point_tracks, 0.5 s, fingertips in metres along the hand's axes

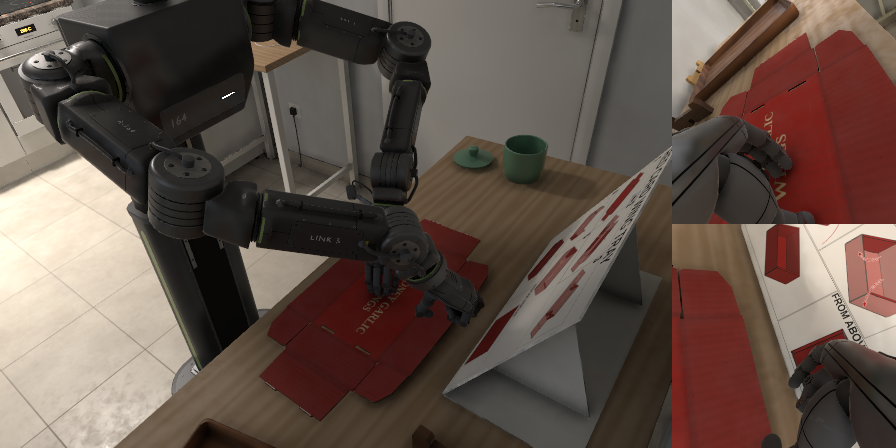R 178 152 826, -4 79 62, 100 3 3, 29, tips 13 11 91, 13 68 91, 5 36 62, -8 34 55, -18 33 50. L 78 103 948, 10 79 61, 27 -61 74, 40, tips 13 -12 104, 17 -64 105, 3 -65 105, -10 -66 102, -23 -68 92. Base. Camera 682, -10 -79 -61
0: (459.3, 262.3, 0.752)
1: (430.3, 316.8, 0.825)
2: (460.5, 317.5, 0.826)
3 thumb: (0.013, 0.011, 0.091)
4 index: (0.013, 0.068, 0.091)
5 middle: (0.005, 0.036, 0.062)
6 ring: (-0.008, 0.034, 0.055)
7 little: (-0.018, 0.033, 0.050)
10: (373.9, 228.3, 0.875)
11: (380.6, 267.9, 0.970)
12: (373.7, 290.1, 0.926)
13 thumb: (0.013, -0.012, 0.104)
14 index: (0.017, -0.064, 0.105)
15 middle: (0.003, -0.065, 0.105)
16 ring: (-0.010, -0.066, 0.102)
17 little: (-0.023, -0.068, 0.092)
base: (0.000, 0.000, 0.000)

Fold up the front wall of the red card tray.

0: (465.6, 277.0, 0.778)
1: (434.2, 328.4, 0.850)
2: (463.1, 330.1, 0.853)
10: (374.7, 234.0, 0.884)
11: (381.4, 271.8, 0.981)
12: (374.4, 295.0, 0.935)
13 thumb: (0.013, -0.013, 0.105)
14 index: (0.018, -0.069, 0.105)
15 middle: (0.003, -0.068, 0.106)
